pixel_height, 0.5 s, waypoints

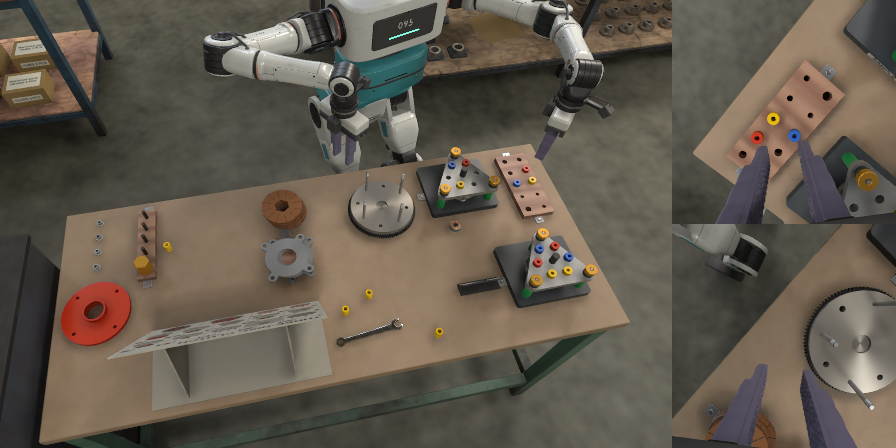R 20 994 860, 0 100 0, 70 0 -71, 37. L 566 991 875, -1 100 0, -51 -1 -86, 32. Base. Camera 1157, 0 84 54, 100 0 0

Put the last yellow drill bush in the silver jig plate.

R342154163500500500500 L538167082501503500500 B500500500
